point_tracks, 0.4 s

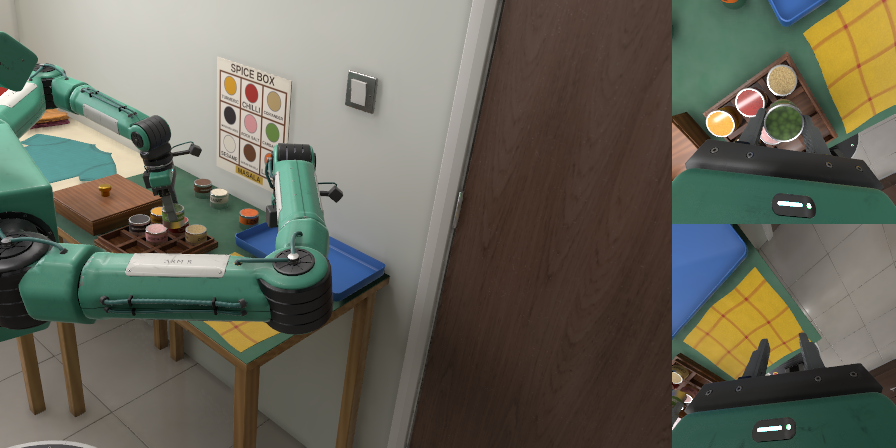R -102 66 1232, -10 89 45, 35 46 -82, 44. L -410 -33 1502, 12 86 49, 16 47 -87, 53. Camera 814, 10 -88 -46
0: (289.2, 202.8, 1.178)
1: (281.3, 247.4, 1.258)
2: (290.0, 262.9, 1.206)
10: (159.7, 166.6, 1.443)
11: (171.2, 216.5, 1.471)
12: (173.5, 203.5, 1.534)

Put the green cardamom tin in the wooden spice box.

0: (289.3, 203.0, 1.178)
1: (281.4, 247.7, 1.258)
2: (290.1, 263.2, 1.206)
10: (160.0, 184.3, 1.426)
11: (171.7, 233.7, 1.456)
12: (174.3, 221.8, 1.511)
